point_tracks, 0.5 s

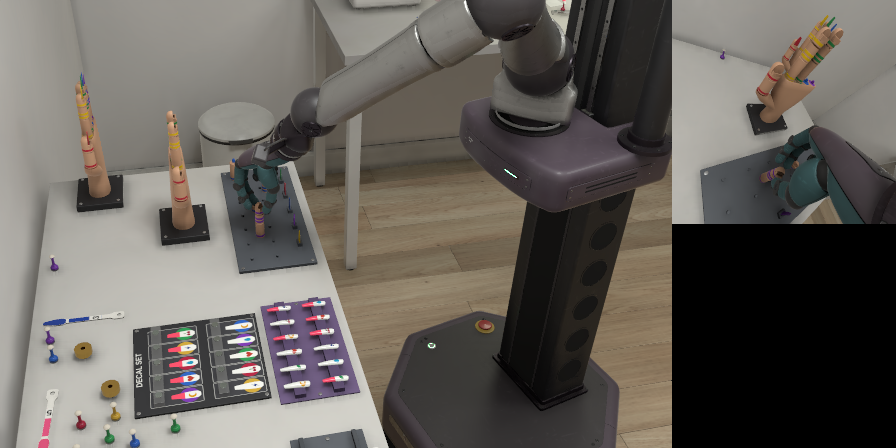R -134 -35 1402, -1 81 58, -81 -35 47, 20, tips 15 30 124, 23 64 125, 6 64 125, -10 40 66, -21 39 59. Base. Camera 1629, 1 -81 -58
0: (254.3, 142.6, 1.332)
1: (266.6, 206.5, 1.392)
2: (249.2, 198.9, 1.411)
3: (0.015, 0.030, 0.124)
4: (0.023, 0.064, 0.125)
5: (0.006, 0.064, 0.125)
6: (-0.010, 0.040, 0.066)
7: (-0.021, 0.039, 0.059)
base: (0.000, 0.000, 0.000)

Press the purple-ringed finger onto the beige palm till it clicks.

0: (254.3, 142.6, 1.331)
1: (263.1, 205.0, 1.396)
2: (252.5, 200.4, 1.407)
3: (0.015, 0.035, 0.124)
4: (0.023, 0.055, 0.125)
5: (0.006, 0.055, 0.125)
